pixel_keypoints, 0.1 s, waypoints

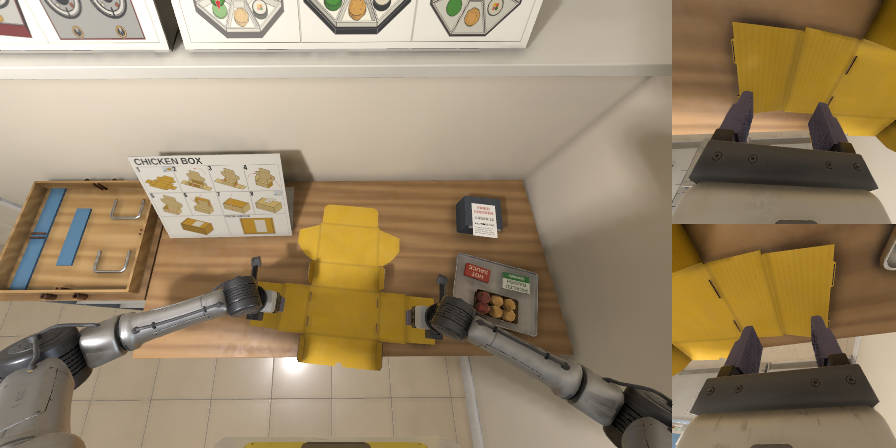R 240 268 753, -10 35 93, 99 13 6, 62. L -195 227 767, 10 36 93, 99 5 -13, 70. Base. Head 0 69. Camera 885, 0 -36 -93

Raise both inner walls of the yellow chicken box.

R629643522587641507610646521 L391607529428616512406613526 B500500500 E503498
